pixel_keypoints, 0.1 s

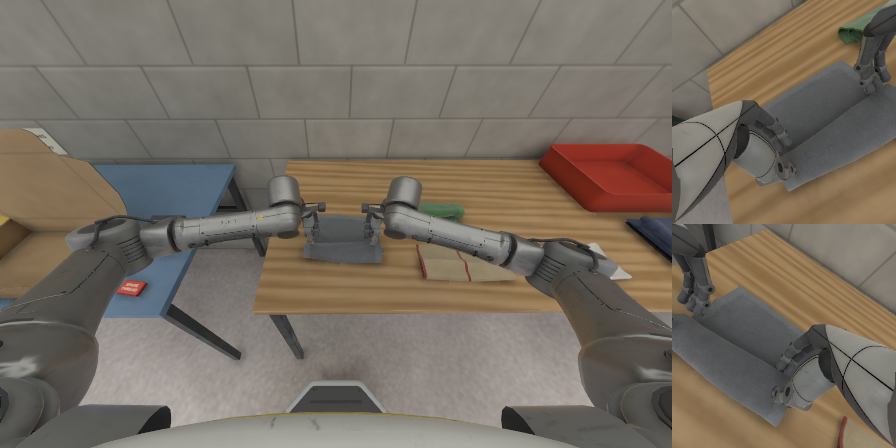R 113 46 731, -13 84 53, -7 -54 84, 26, tips 15 29 134, 25 72 135, 7 72 136, -11 73 132. L -74 43 731, 12 84 52, -8 53 -84, 26, tips 15 -29 134, 25 -71 135, 7 -72 135, -11 -73 131. Base. Head 0 49. Camera 644, 0 -66 -75

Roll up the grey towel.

R543480470535533490532515495t500500500i500501500m500500500r500500500 L468479470475532490477513495t500501500i500500501m499500500
